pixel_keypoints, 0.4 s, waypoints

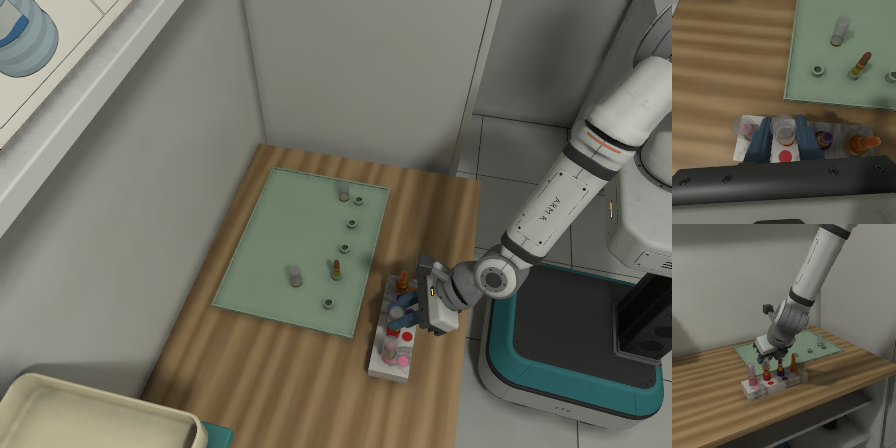R 108 166 926, -65 42 63, 6 -80 60, 25. Camera 1713, -1 -60 -80

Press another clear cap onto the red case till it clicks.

R608609515558648522557634506
